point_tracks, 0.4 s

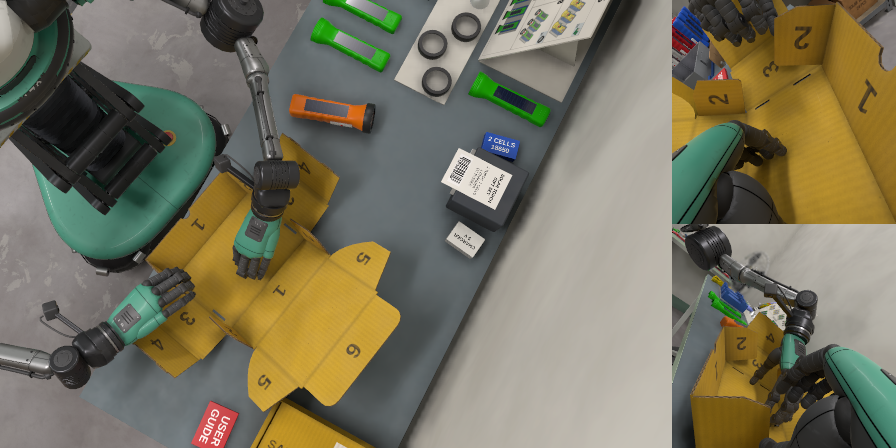R -298 114 1241, 45 -21 87, 59 -66 -47, 44, tips 15 17 125, 21 77 126, 4 75 125, -12 76 122, -28 77 109. L -159 38 1336, 1 19 98, 45 -88 16, 86, tips 14 2 126, 21 -97 127, 3 -103 125, -12 -101 122, -28 -101 104. Base. Camera 1339, 0 -17 -99
0: (124.3, 306.7, 1.137)
1: (163.2, 296.3, 1.256)
2: (179.9, 274.5, 1.226)
3: (0.015, 0.017, 0.125)
4: (0.021, 0.077, 0.126)
5: (0.004, 0.075, 0.125)
6: (-0.012, 0.076, 0.122)
7: (-0.028, 0.077, 0.109)
10: (245.1, 231.8, 1.218)
11: (266.6, 218.6, 1.344)
12: (241.1, 266.4, 1.328)
13: (0.014, 0.002, 0.126)
14: (0.021, -0.097, 0.127)
15: (0.003, -0.103, 0.125)
16: (-0.012, -0.101, 0.122)
17: (-0.028, -0.101, 0.104)
base: (0.000, 0.000, 0.000)

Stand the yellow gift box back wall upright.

0: (148.8, 307.4, 1.126)
1: (182.1, 308.8, 1.243)
2: (197.0, 291.1, 1.232)
3: (0.015, 0.026, 0.125)
4: (0.021, 0.066, 0.126)
5: (0.004, 0.066, 0.125)
6: (-0.012, 0.066, 0.122)
7: (-0.028, 0.068, 0.109)
10: (247.9, 232.4, 1.237)
11: (268.9, 217.6, 1.363)
12: (242.6, 266.5, 1.347)
13: (0.015, 0.004, 0.125)
14: (0.021, -0.099, 0.126)
15: (0.004, -0.103, 0.125)
17: (-0.028, -0.101, 0.105)
